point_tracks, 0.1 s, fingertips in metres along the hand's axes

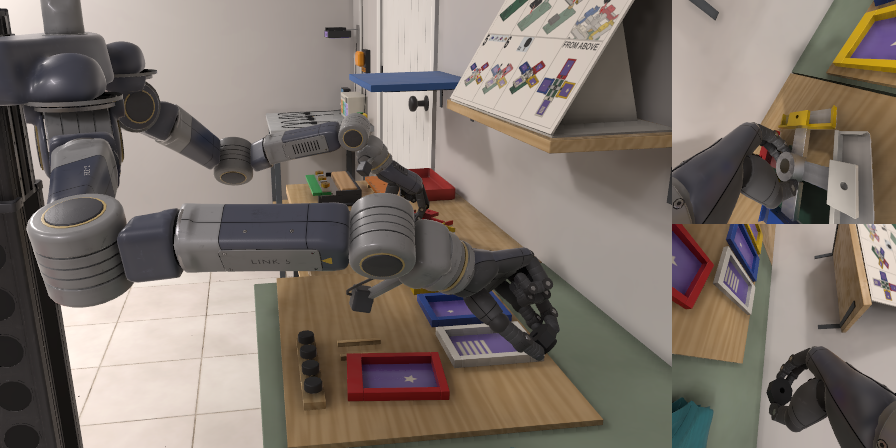R 231 128 746, 67 74 -3, 48 -40 78, 31, tips 15 23 124, 24 69 125, 6 69 125, -10 43 56, -22 42 51. L 161 -16 1518, 4 85 53, -99 -2 12, 30, tips 15 -24 124, 23 -71 125, 6 -66 124, -10 -41 57, -22 -41 52. Base. Camera 517, -2 -95 -31
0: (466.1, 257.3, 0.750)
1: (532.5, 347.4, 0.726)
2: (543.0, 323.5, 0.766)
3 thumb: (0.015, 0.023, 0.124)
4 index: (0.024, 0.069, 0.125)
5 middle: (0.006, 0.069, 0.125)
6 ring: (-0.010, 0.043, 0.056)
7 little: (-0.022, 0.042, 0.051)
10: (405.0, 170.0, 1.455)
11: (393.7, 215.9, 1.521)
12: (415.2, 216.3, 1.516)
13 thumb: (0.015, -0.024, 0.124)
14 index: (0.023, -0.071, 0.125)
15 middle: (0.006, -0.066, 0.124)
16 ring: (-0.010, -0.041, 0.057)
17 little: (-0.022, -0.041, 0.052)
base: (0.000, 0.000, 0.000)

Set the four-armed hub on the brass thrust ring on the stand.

0: (466.0, 257.6, 0.750)
1: (534.0, 344.1, 0.732)
2: (541.5, 327.0, 0.760)
3 thumb: (0.017, 0.036, 0.122)
4 index: (0.023, 0.062, 0.124)
5 middle: (0.006, 0.064, 0.123)
6 ring: (-0.011, 0.042, 0.056)
10: (405.2, 161.0, 1.449)
11: (397.0, 207.6, 1.514)
12: (412.2, 207.8, 1.510)
13 thumb: (0.016, -0.045, 0.118)
14 index: (0.022, -0.058, 0.122)
15 middle: (0.006, -0.056, 0.121)
16 ring: (-0.010, -0.042, 0.056)
17 little: (-0.021, -0.041, 0.052)
